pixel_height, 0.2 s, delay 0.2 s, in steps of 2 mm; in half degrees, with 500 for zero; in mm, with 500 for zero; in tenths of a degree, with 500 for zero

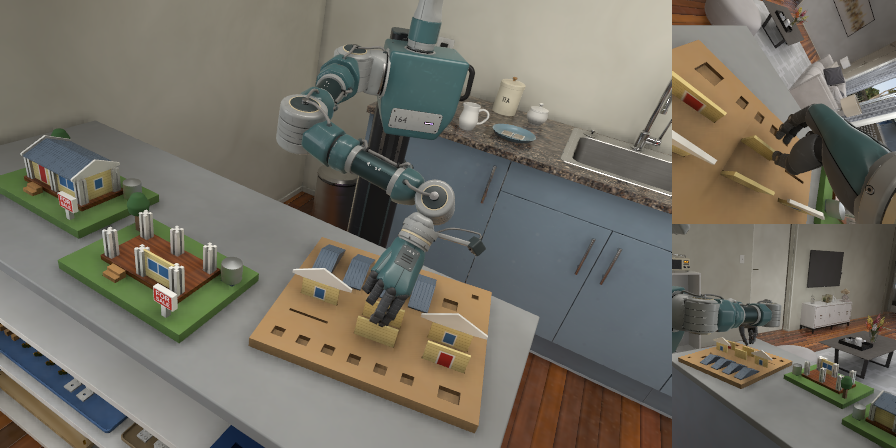R 174 585 658, -24 97 4, -32 -4 -95, 18, tips 15 30 125, 24 64 126, 7 64 126, -10 40 66, -21 39 59. Base. Camera 1538, 8 53 85, 99 -15 0

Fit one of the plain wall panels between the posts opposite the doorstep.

R380316471500500500501i500500500m500500500r500500500l500500500 B500500500
